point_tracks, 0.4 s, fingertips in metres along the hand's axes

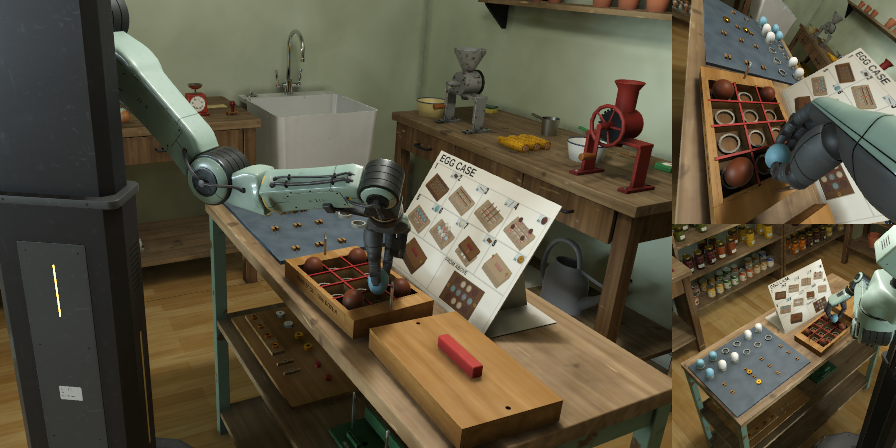R 87 99 1322, -3 93 37, 27 -35 90, 29, tips 19 33 148, 31 80 149, 8 81 150, -13 51 67. Base. Camera 674, 4 -93 -37
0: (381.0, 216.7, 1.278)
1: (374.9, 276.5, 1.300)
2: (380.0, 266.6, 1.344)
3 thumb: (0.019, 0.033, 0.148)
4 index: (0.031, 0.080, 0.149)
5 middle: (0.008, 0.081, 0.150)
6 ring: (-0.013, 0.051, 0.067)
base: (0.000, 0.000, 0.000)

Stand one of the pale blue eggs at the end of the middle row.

0: (379.7, 231.1, 1.290)
1: (374.4, 288.4, 1.319)
2: (377.9, 281.4, 1.350)
3 thumb: (0.019, 0.039, 0.147)
4 index: (0.031, 0.077, 0.149)
5 middle: (0.008, 0.077, 0.149)
